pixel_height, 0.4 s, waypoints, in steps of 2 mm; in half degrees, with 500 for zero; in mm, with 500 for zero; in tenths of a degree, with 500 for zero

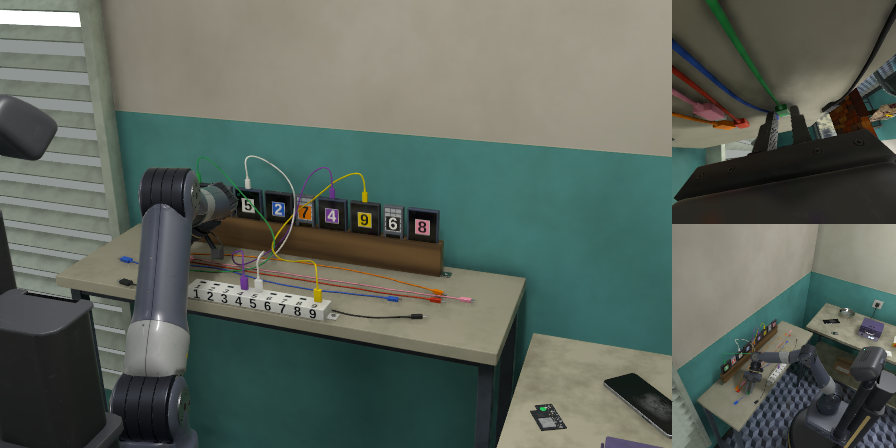R -431 771 1650, -70 71 9, -13 0 -99, 21. Base. Camera 1639, -1 38 92, 100 2 0

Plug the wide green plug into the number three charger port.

R156262435499500500480
